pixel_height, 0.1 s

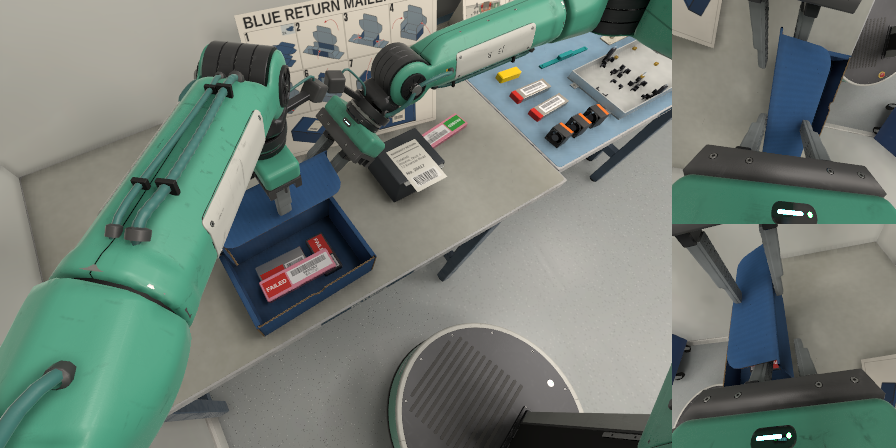R -32 509 354, -64 64 -41, -54 0 84, 30. L -86 467 290, 0 100 0, 55 0 -84, 50. Base. Camera 690, 1 89 45, 100 -2 0

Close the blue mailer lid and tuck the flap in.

R321168182504500494499 L272192221500500500499 B500500500
